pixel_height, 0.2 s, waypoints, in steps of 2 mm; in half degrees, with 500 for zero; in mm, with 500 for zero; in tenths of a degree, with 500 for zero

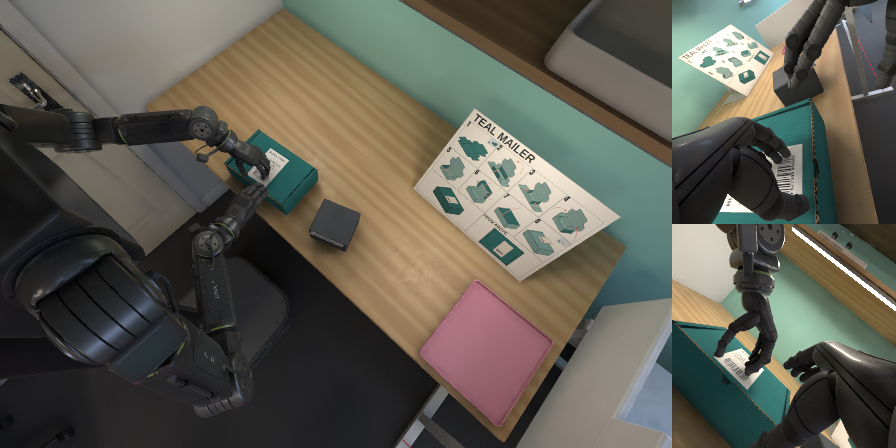R -227 810 361, 24 84 49, 37 -55 75, 81, tips 13 -9 104, 18 88 105, 3 87 105, -10 87 103, -23 85 88. L -241 847 467, 1 99 -16, -99 4 16, 43, tips 12 -11 105, 18 -66 105, 4 -68 106, -10 -67 102, -23 -70 92. Base. Camera 1736, 1 94 34, 100 -1 0

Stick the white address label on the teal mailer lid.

R272206468495494502500t500498500i500501500m500503500r500503499l499503498 L245168459500500500533t500518500i500482500m500481498r500484500l501488497 B500500500
